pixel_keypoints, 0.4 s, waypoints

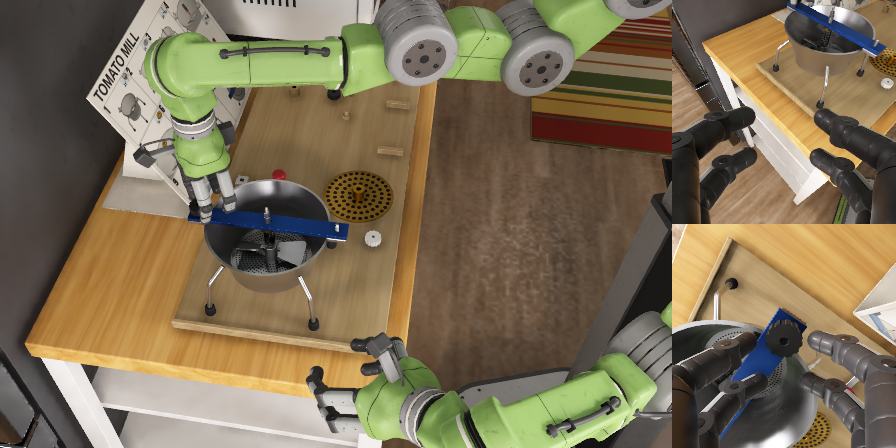R -193 -37 1123, 1 65 76, -44 -67 59, 38, tips 19 -28 147, 18 26 147, -18 21 145, -18 -21 146. L 11 178 877, -51 -11 85, 78 -47 41, 44, tips 18 30 146, 18 -30 146, -18 -30 146, -18 30 146. Base. Camera 1003, 0 -65 -76

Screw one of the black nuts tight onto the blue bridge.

R354371505383459518350452493t500502500i500500500m500504502r500496501 L567767500529697501485744499t500501500i500500501m500500501r500500501 B500500500
